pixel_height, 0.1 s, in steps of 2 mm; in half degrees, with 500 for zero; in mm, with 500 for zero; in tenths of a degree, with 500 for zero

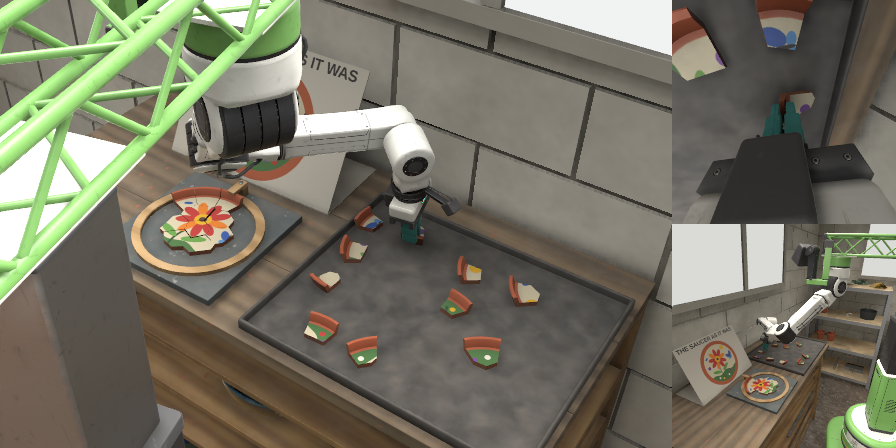R 154 1085 1300, 9 98 19, 41 -21 88, 8. Base. Camera 1970, 0 63 77, 100 -1 0

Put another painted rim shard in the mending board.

R410233442500500500492
